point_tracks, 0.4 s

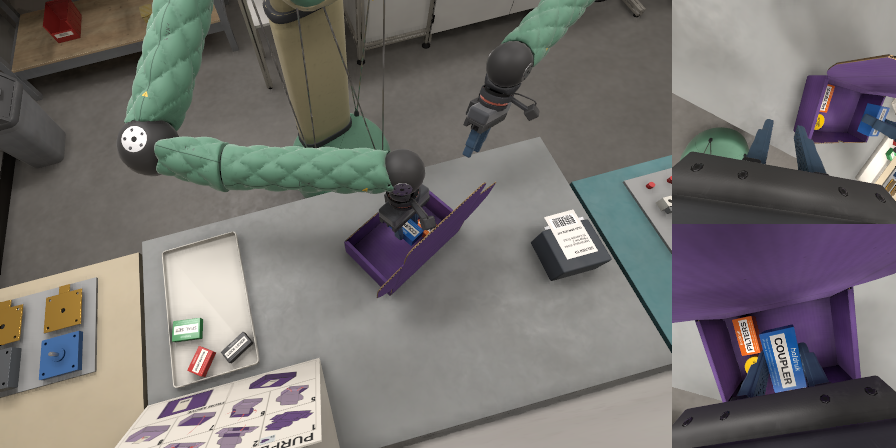R 166 9 889, 20 52 83, -72 65 -23, 40. L 336 -185 925, -11 70 71, -72 43 -54, 30. Base. Camera 1802, -8 -41 -91
0: (402.8, 197.8, 0.789)
1: (413.7, 218.6, 0.896)
2: (396.6, 235.0, 0.882)
10: (491.1, 102.9, 0.840)
11: (466.1, 151.4, 0.911)
12: (476.9, 144.7, 0.938)
base: (0.000, 0.000, 0.000)

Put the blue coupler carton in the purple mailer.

0: (408.9, 196.3, 0.789)
1: (417.6, 218.9, 0.895)
2: (403.0, 232.1, 0.884)
10: (490.9, 102.6, 0.840)
11: (465.9, 151.1, 0.911)
12: (476.7, 144.5, 0.938)
